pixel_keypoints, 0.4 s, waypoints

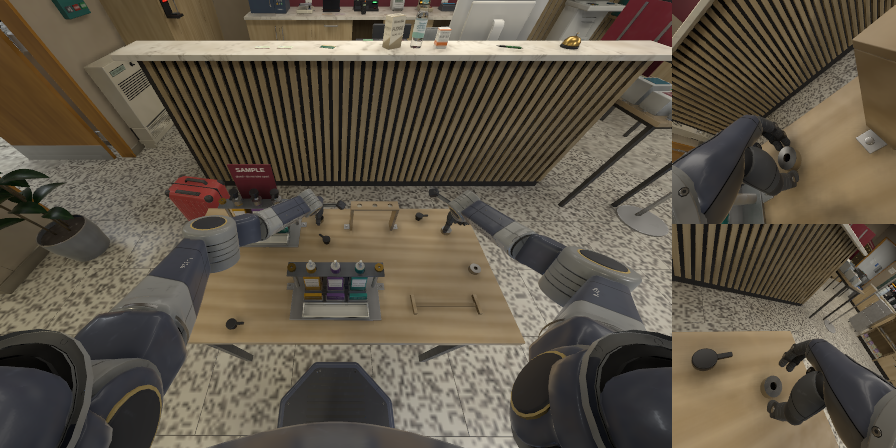R 434 3 853, -1 61 79, 71 -56 44, 54, tips 15 12 124, 24 81 125, 6 81 125, -10 40 66, -21 39 59. L -69 -26 909, 0 61 79, 0 79 -61, 39, tips 15 -21 125, 23 -75 126, 6 -75 125, -10 -41 66, -22 -39 60. Base. Head 0 52. Camera 721, 0 -61 -79

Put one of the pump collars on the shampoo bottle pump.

R626468500t500500500i500500500r500500499l499500499 L480458503482495507482483498t500495500i500507500m500508500r500500500l500500500 B500500500
